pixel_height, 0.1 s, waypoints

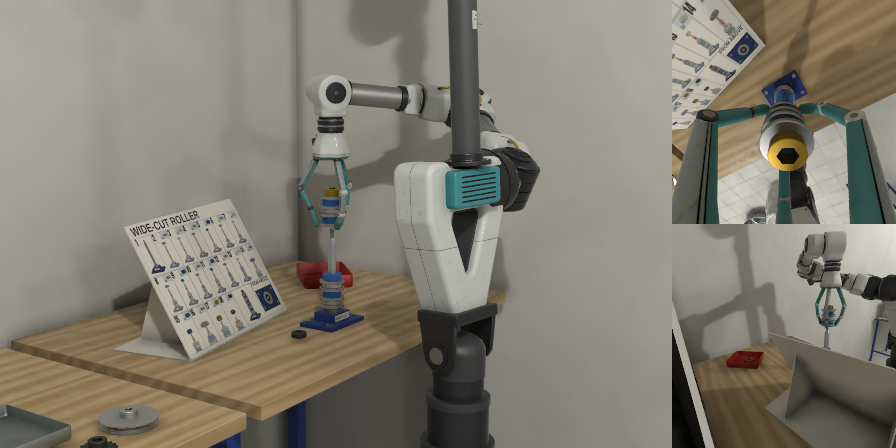R -13 371 2128, 0 100 1, 100 0 -10, 49, tips 0 -30 199, 27 16 199, -27 16 199. Base. Camera 606, 0 17 98, 100 0 0

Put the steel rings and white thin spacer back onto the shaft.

R330226224500501499485t500520495i474483490m526484491 B500500500
